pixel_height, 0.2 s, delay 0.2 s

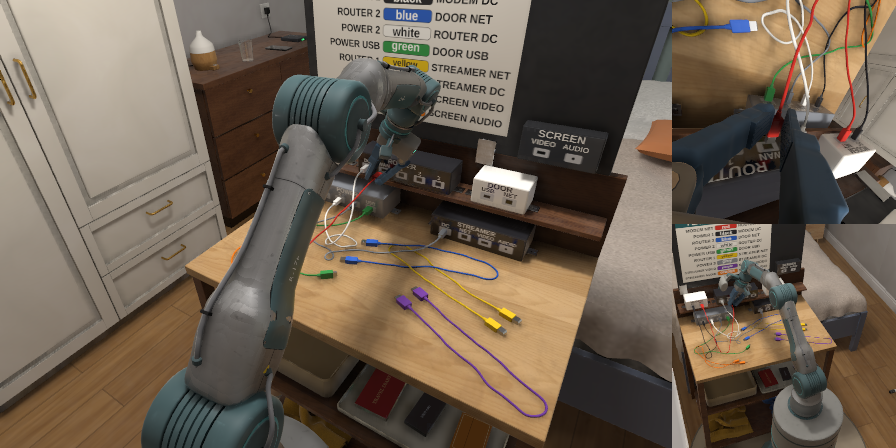R 66 508 958, -33 90 28, -76 -43 49, 14. Base. Camera 645, -3 56 83, 100 5 0

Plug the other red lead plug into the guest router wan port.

R373173137500499501495 B500500500
